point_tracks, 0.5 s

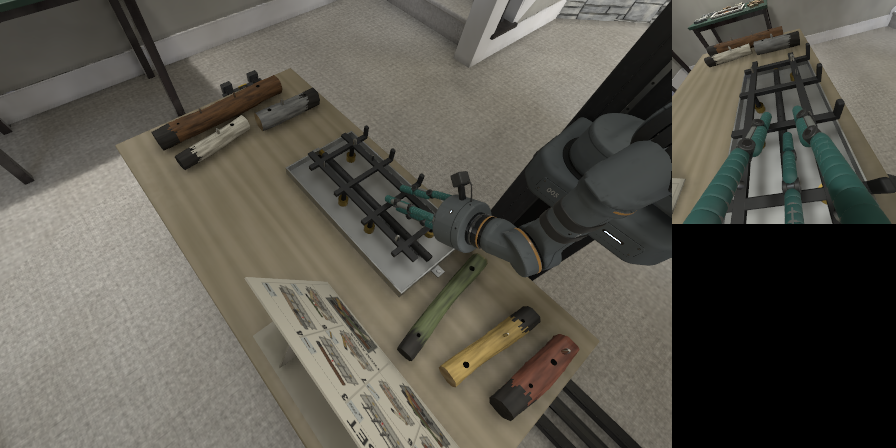R 146 -56 763, -56 -33 76, 53 -85 3, 40. Base. Camera 714, 4 -51 -86
0: (440.7, 214.6, 0.671)
1: (391.9, 209.6, 0.762)
2: (405.5, 187.6, 0.763)
base: (0.000, 0.000, 0.000)

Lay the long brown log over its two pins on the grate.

0: (440.0, 206.4, 0.634)
1: (389.5, 207.0, 0.728)
2: (400.4, 182.0, 0.727)
